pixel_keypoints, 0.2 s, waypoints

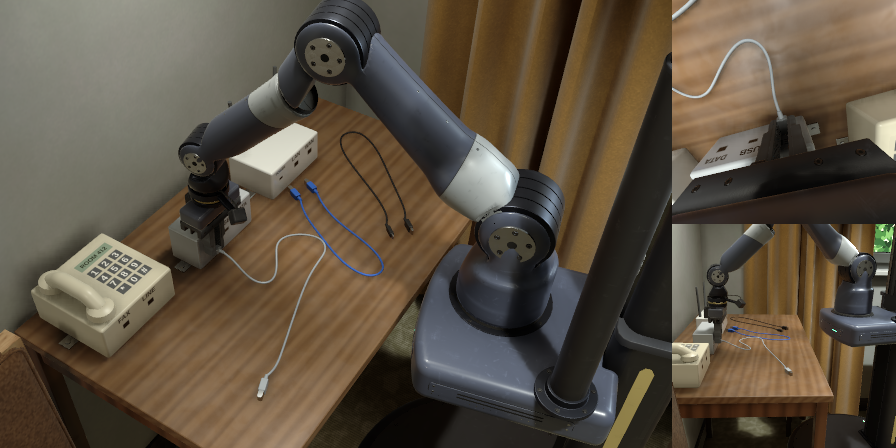R -223 39 1421, -5 71 70, -53 58 -62, 13. Camera 1842, 2 -72 -69

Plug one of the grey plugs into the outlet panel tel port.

R370455502378520501369533504
